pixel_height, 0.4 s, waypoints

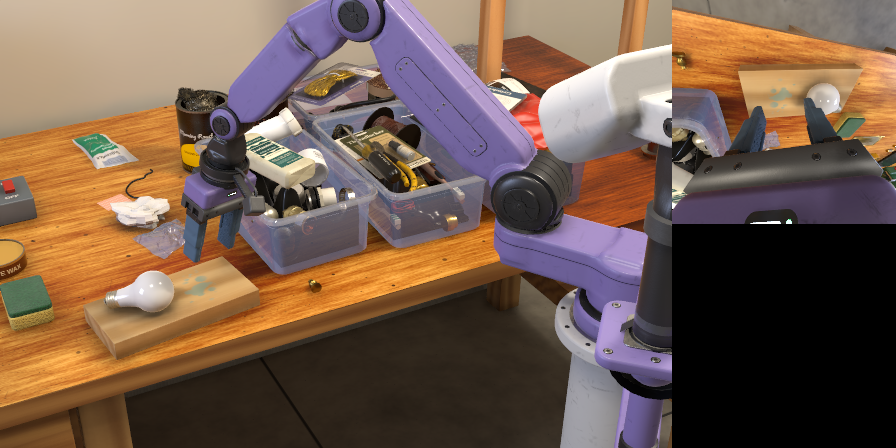R -202 750 1240, -24 97 9, -68 -10 -72, 54. Camera 876, -1 50 86, 100 2 0

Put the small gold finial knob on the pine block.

R276235126507526497485
